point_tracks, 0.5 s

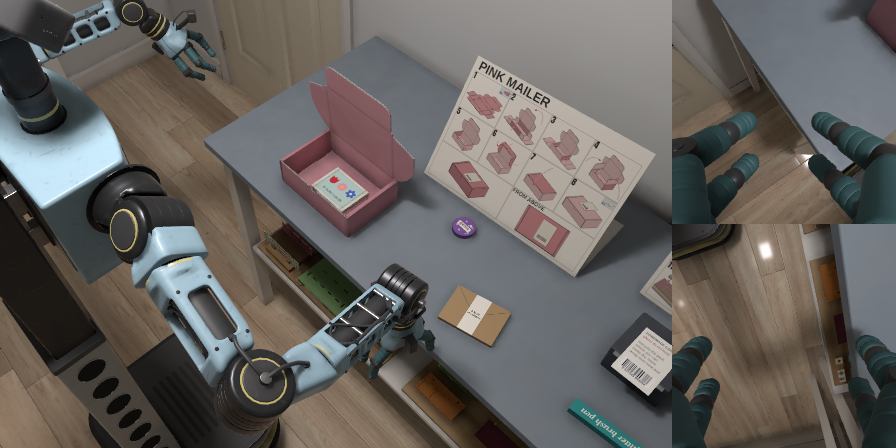R 115 239 1219, 5 60 80, 90 -38 23, 106, tips 19 -61 131, 19 61 131, -19 61 131, -19 -61 131. L -318 -390 1584, 62 41 67, 13 79 -60, 39, tips 19 28 131, 19 -28 131, -19 -28 131, -19 28 131. Base. Camera 1981, -4 -60 -80
0: (398.1, 319.5, 1.124)
1: (366.6, 364.8, 1.205)
2: (425.0, 336.5, 1.234)
3: (0.019, -0.061, 0.131)
4: (0.019, 0.061, 0.131)
5: (-0.019, 0.061, 0.131)
6: (-0.019, -0.061, 0.131)
10: (165.5, 33.4, 1.504)
11: (204.6, 71.1, 1.566)
12: (204.5, 55.5, 1.602)
13: (0.019, 0.028, 0.131)
14: (0.019, -0.028, 0.131)
15: (-0.019, -0.028, 0.131)
16: (-0.019, 0.028, 0.131)
base: (0.000, 0.000, 0.000)

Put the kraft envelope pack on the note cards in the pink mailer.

0: (399.5, 322.4, 1.122)
1: (367.7, 367.2, 1.203)
2: (426.1, 338.9, 1.232)
10: (165.7, 33.8, 1.498)
11: (204.9, 71.6, 1.560)
12: (204.8, 55.7, 1.596)
14: (0.019, -0.027, 0.131)
base: (-0.016, -0.114, 0.236)
